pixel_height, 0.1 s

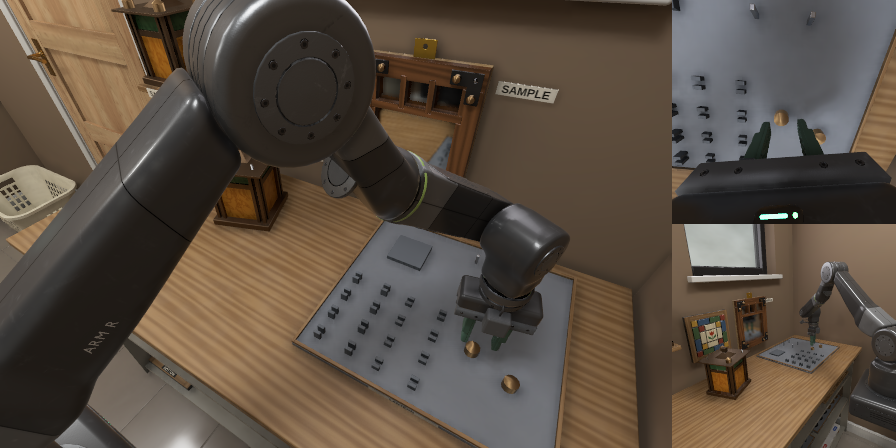R 230 535 313, 0 100 1, 94 0 -34, 38. Base. Camera 596, -2 66 75, 100 3 0

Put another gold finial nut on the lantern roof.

R479336061 B500500500
